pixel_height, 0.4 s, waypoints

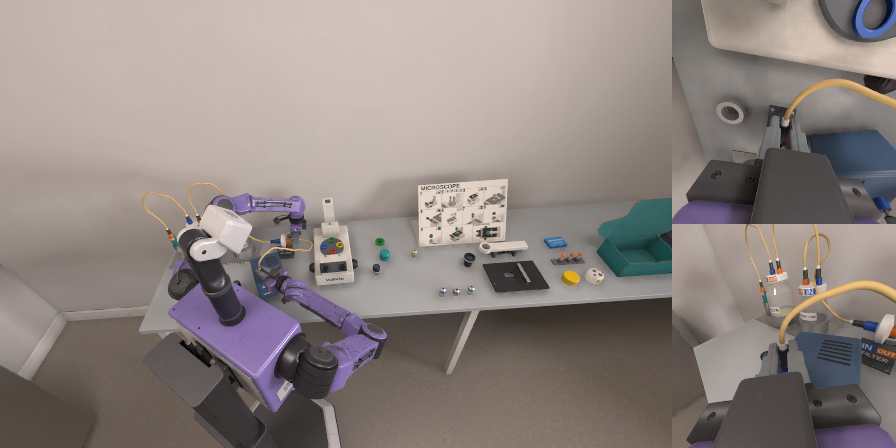R -373 1032 840, -78 13 61, 61 0 79, 14. L -253 1088 1071, -13 99 0, 4 0 -100, 14. Base. Camera 1185, -4 68 73, 100 6 0

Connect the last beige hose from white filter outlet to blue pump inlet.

R260273131498500497486 L291238096499500501487 B500500499
